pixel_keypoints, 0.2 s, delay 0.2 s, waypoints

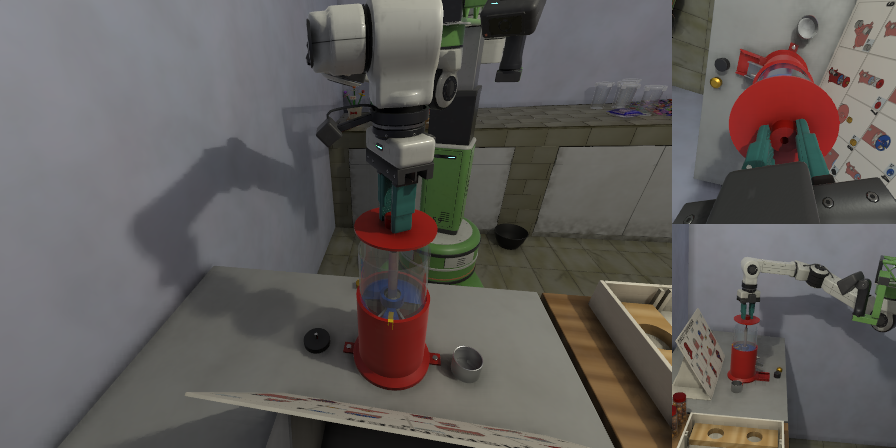R 86 -10 438, 7 85 52, 31 47 -82, 27. Base. Camera 536, -7 -86 -51

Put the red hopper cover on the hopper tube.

R559370506554488481560498533 B500500500
